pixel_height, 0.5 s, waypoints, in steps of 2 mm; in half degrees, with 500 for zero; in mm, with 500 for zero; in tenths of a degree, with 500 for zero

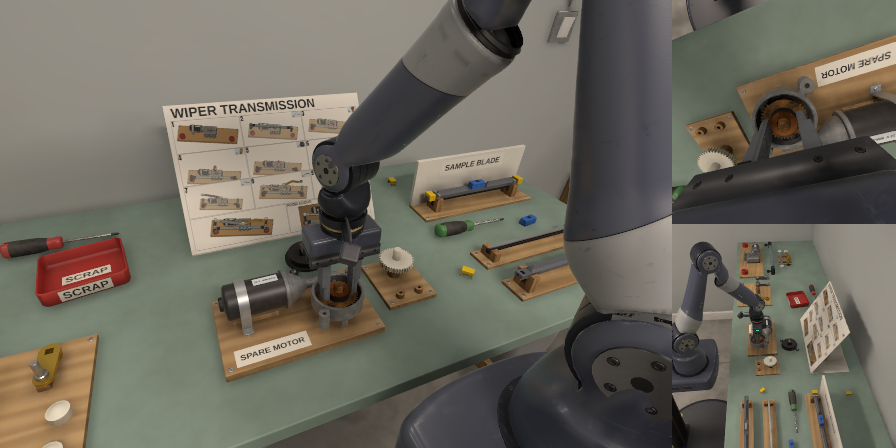R 21 429 447, 0 100 0, -93 0 -38, 37. Base. Camera 1359, 2 56 83, 100 -4 0

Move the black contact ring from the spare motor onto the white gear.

R339275477500500500463 B500500500
